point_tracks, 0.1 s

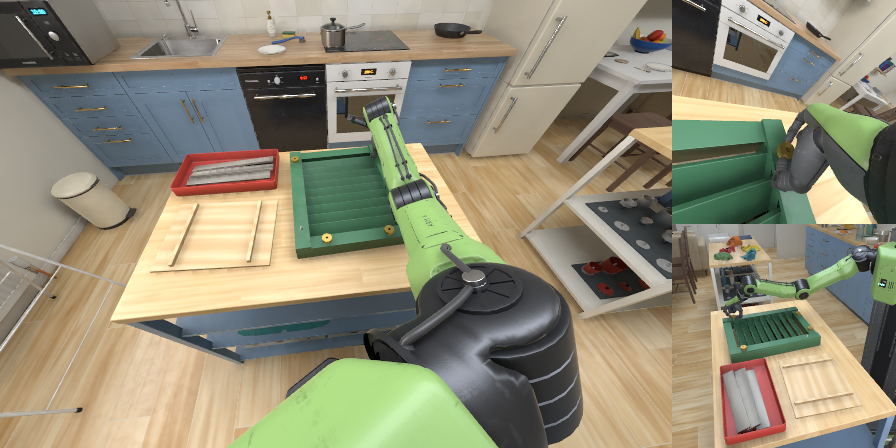R 154 -257 821, 0 62 79, 50 -68 53, 14, tips 17 27 106, 18 68 108, 6 44 67, -10 42 60. Base. Head -35 52. Camera 540, 0 -62 -79
0: (382.3, 121.1, 0.727)
1: (375.1, 155.5, 0.812)
2: (378.8, 150.6, 0.830)
3: (0.017, 0.027, 0.106)
4: (0.018, 0.068, 0.108)
5: (0.006, 0.044, 0.067)
6: (-0.010, 0.042, 0.060)
base: (0.000, 0.000, 0.000)
head: (-0.609, 0.906)

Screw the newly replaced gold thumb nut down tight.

0: (382.5, 121.1, 0.727)
1: (375.3, 155.3, 0.813)
2: (378.8, 150.7, 0.830)
3: (0.006, 0.028, 0.106)
4: (0.030, 0.066, 0.108)
5: (0.006, 0.045, 0.068)
6: (-0.010, 0.041, 0.061)
head: (-0.608, 0.906)
